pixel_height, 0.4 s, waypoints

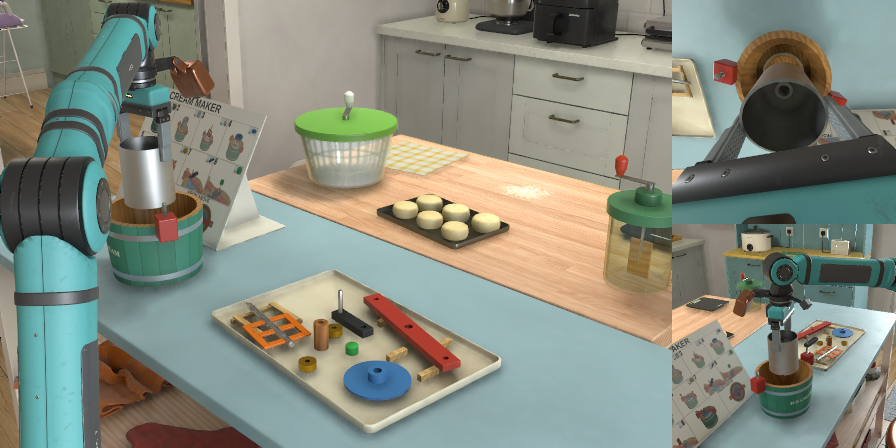R -359 448 1460, 0 100 0, -81 0 58, 94. Camera 691, 0 38 92, 100 1 0

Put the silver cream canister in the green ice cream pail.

R149186170500500500490
